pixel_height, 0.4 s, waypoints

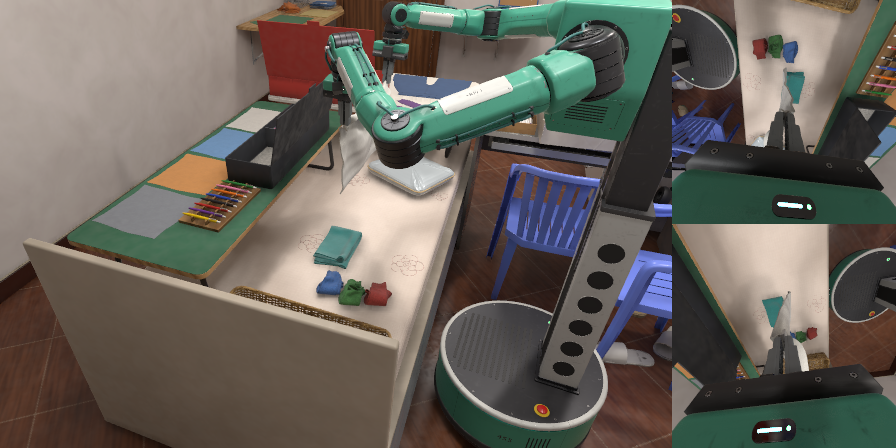R 175 530 1633, -9 99 -12, 92 3 -40, 4. L 27 526 1267, 2 99 14, -92 -4 39, 4. Base. Camera 1150, 0 57 82, 100 0 0

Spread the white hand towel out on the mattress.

R388087571502498504501 L351128574502498505501 B500500500
